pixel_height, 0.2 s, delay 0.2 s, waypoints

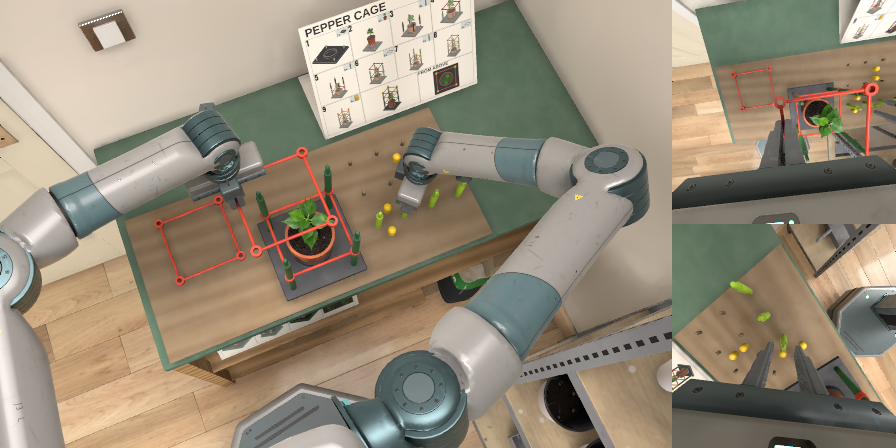R 165 1310 476, 0 100 0, -38 0 -92, 38. L -186 1098 398, 0 100 0, 92 0 39, 5. Base. Camera 1428, 0 95 30, 100 0 0

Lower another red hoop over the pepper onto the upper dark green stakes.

R409198118500499500500 L259204309500501500495 B500500500
